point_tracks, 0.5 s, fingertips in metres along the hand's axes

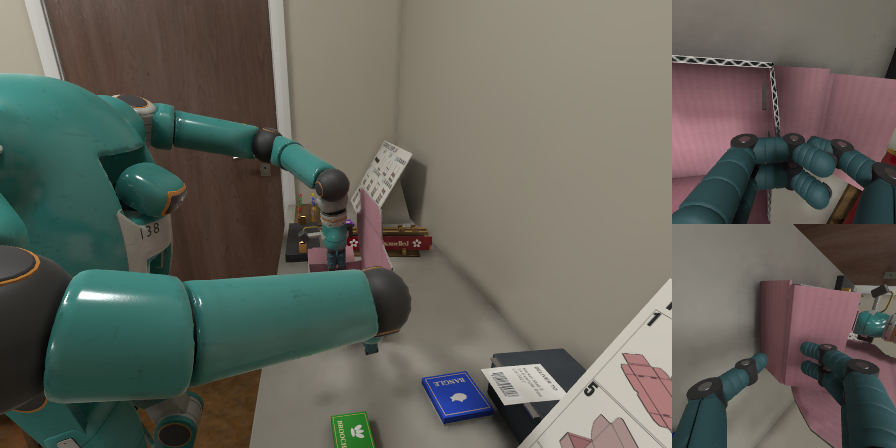R 42 157 593, -1 32 95, -22 -93 31, 36, tips 0 -27 146, 12 26 147, -12 26 146. L 0 121 859, 3 87 50, -13 -49 86, 0, tips 0 31 129, 12 23 93, -12 23 91. Base. Camera 425, -2 -94 -33
0: (366.1, 308.8, 0.479)
1: (363.5, 331.1, 0.584)
2: (355.6, 298.4, 0.601)
3 thumb: (0.000, -0.027, 0.146)
4 index: (0.012, 0.026, 0.147)
5 middle: (-0.012, 0.026, 0.146)
10: (333.4, 230.2, 0.799)
11: (334.5, 269.3, 0.867)
12: (335.6, 274.2, 0.850)
13 thumb: (0.000, 0.031, 0.129)
14 index: (0.012, 0.023, 0.093)
15 middle: (-0.012, 0.023, 0.091)
base: (0.000, 0.000, 0.000)

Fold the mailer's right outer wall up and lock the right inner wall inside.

0: (359.5, 286.4, 0.515)
1: (359.3, 316.0, 0.616)
2: (352.1, 285.6, 0.637)
10: (332.2, 233.9, 0.802)
11: (333.1, 272.4, 0.871)
12: (334.1, 277.4, 0.853)
13 thumb: (0.000, 0.031, 0.130)
14 index: (0.012, 0.021, 0.097)
15 middle: (-0.012, 0.021, 0.094)
